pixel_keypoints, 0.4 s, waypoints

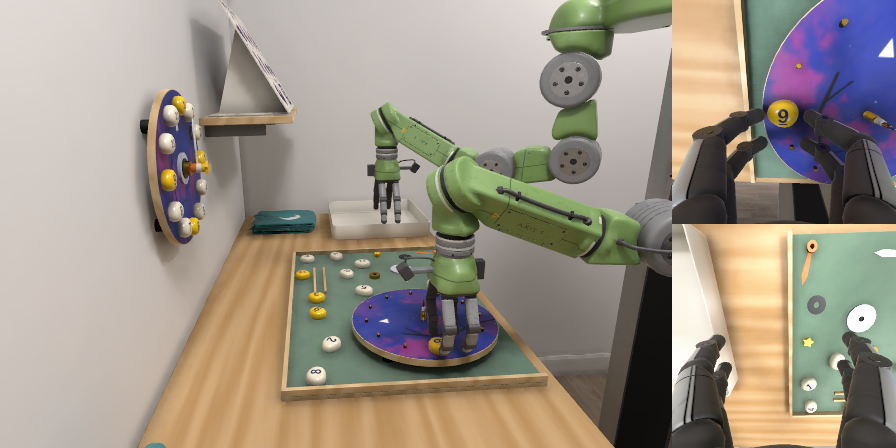R 142 -35 1278, 2 96 29, 6 29 -96, 126, tips 18 -74 147, 18 74 147, -18 74 147, -18 -74 147. L 188 187 751, 2 96 29, -8 -29 95, 43, tips 18 29 146, 18 -30 147, -18 -27 147, -18 27 146. Base. Camera 463, -2 -96 -29

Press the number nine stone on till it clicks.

R549417500545470500553491500 L617560494610653478617669513t500485500i500514500m500514500r500486500 B500500500
